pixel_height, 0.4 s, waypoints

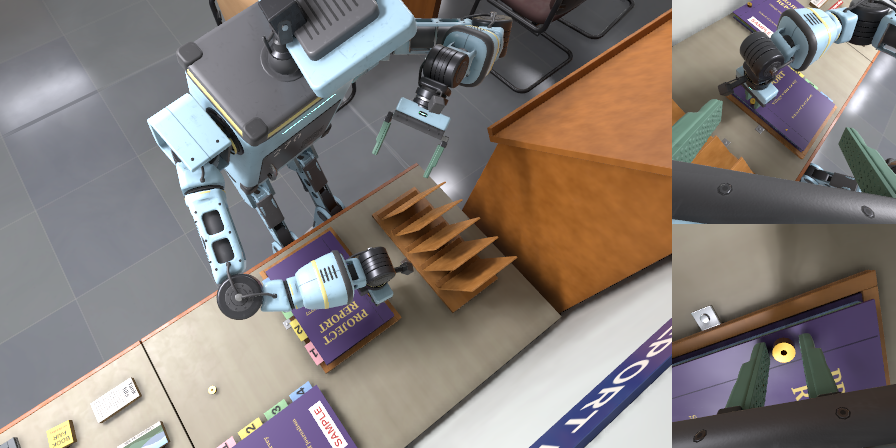R 77 1145 334, 0 100 0, 47 0 -88, 29. L 130 795 525, -39 65 -66, -89 -8 45, 110. Base. Camera 1195, -2 90 43, 100 2 0

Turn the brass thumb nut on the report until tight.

R370291051500390500500 L401160400 B500500500
